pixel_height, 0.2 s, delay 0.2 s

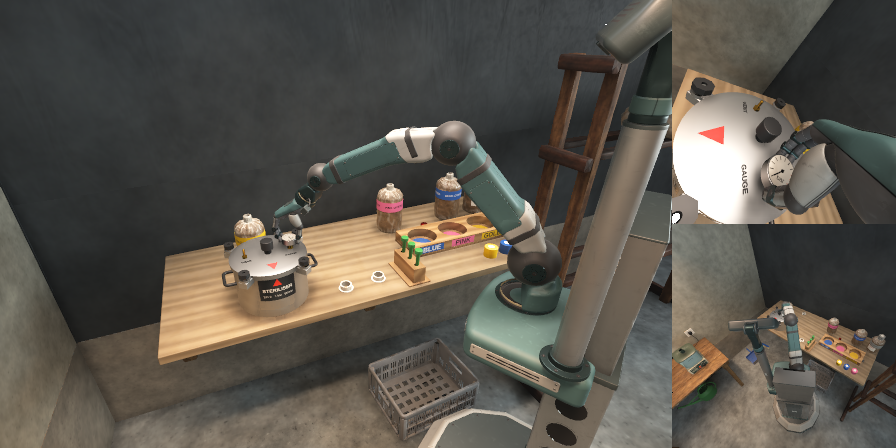R -166 567 1003, 0 100 0, -91 0 40, 39, tips 15 20 124, 24 73 125, 6 73 124. Base. Camera 762, -2 46 89, 100 4 0

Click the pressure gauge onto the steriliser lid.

R289245168499500498485t505546481i497477493m500478492 B500500500
